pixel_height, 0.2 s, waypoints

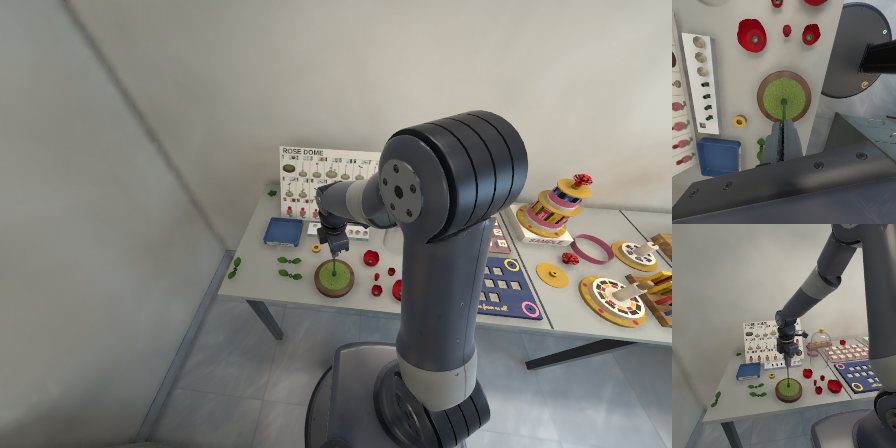R -4 597 386, 0 100 0, 32 0 -95, 5. Base. Head 6 50. Camera 779, 0 77 64, 100 0 0

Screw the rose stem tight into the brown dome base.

R333251182500552500495 B500500500 E503501
